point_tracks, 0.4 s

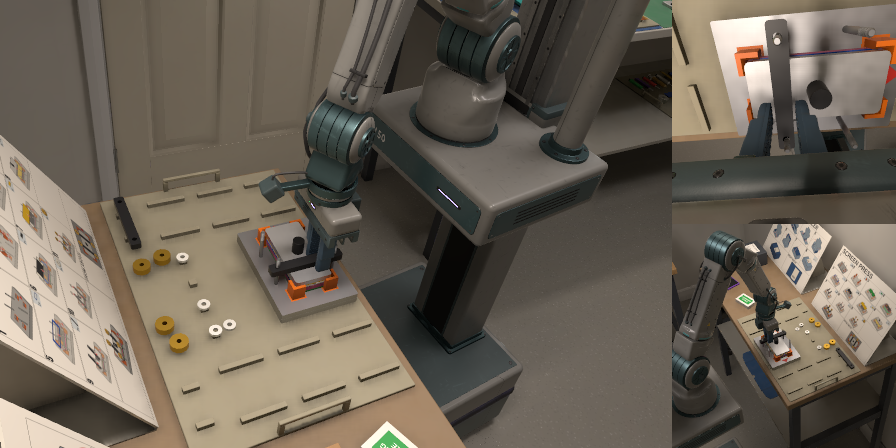R -26 48 975, -15 74 66, -45 -64 62, 21. Base. Camera 746, 14 -74 -66
0: (328.6, 192.9, 0.896)
1: (323.5, 264.5, 0.963)
2: (311.3, 245.8, 0.988)
base: (0.000, 0.000, 0.000)

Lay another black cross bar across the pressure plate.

0: (328.3, 172.4, 0.875)
1: (322.7, 247.1, 0.941)
2: (311.0, 228.3, 0.967)
